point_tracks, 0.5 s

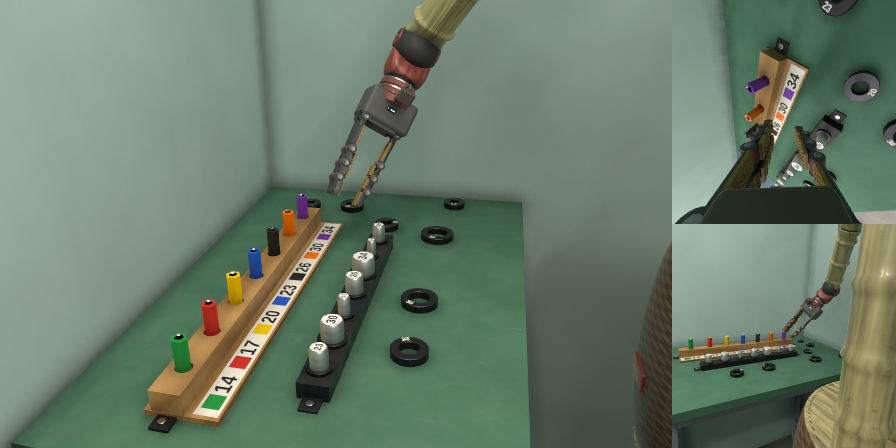R 22 -59 1049, -43 90 -9, 86 43 28, 34. Camera 1268, -3 -92 -40
0: (377.7, 126.5, 1.059)
1: (334.5, 181.4, 1.042)
2: (361.5, 195.6, 1.057)

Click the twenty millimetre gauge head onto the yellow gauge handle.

0: (375.1, 122.0, 1.034)
1: (344.3, 187.2, 1.023)
2: (369.1, 194.3, 1.054)
